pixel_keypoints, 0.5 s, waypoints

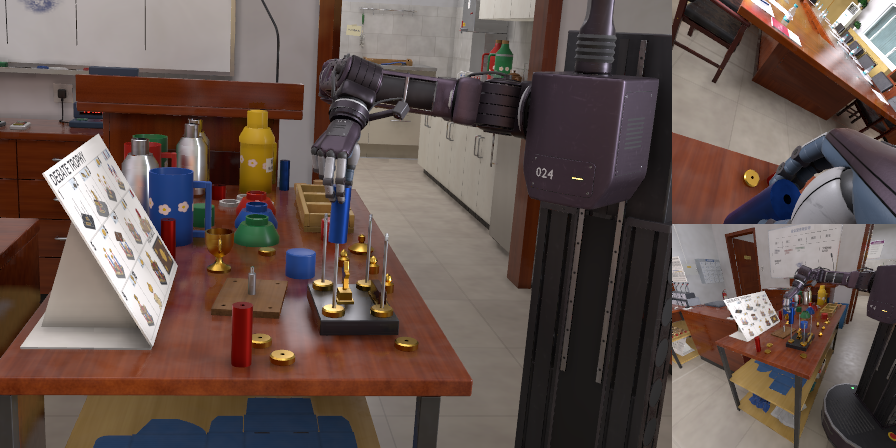R 8 -47 1285, -4 97 22, -37 19 -91, 22, tips 13 21 104, 20 56 105, 5 56 105, -9 36 47, -19 35 42. Base. Camera 1245, 5 -97 -23

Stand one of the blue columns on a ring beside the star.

R505389509505499504499504515t501513497i499493498m500494498r500500500l500500500 B500500500
